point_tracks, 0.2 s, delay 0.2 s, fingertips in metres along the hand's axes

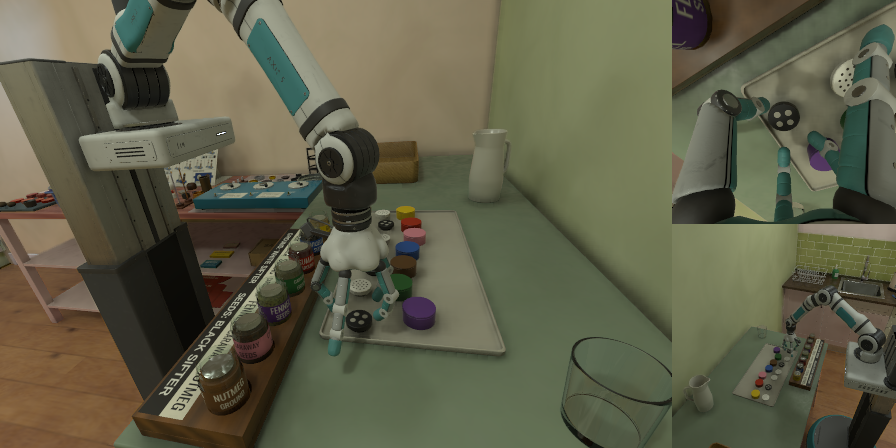R 38 136 523, 9 91 40, 99 -6 -9, 64, tips 0 -40 146, 109 -35 133, 23 32 147, -23 32 146, -106 -34 135. Base. Camera 390, -9 -91 -40
0: (352.5, 240.2, 0.475)
1: (332.7, 303.6, 0.527)
2: (381.8, 301.8, 0.519)
3 thumb: (0.000, -0.040, 0.146)
4 index: (0.109, -0.035, 0.133)
5 middle: (0.023, 0.032, 0.147)
6 ring: (-0.023, 0.032, 0.146)
7 little: (-0.106, -0.034, 0.135)
base: (0.000, 0.000, 0.000)

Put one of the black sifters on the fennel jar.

0: (352.8, 246.6, 0.479)
1: (335.3, 308.8, 0.530)
2: (379.5, 307.3, 0.524)
3 thumb: (0.000, -0.035, 0.146)
4 index: (0.112, -0.037, 0.129)
5 middle: (0.020, 0.028, 0.147)
6 ring: (-0.020, 0.028, 0.146)
7 little: (-0.113, -0.036, 0.129)
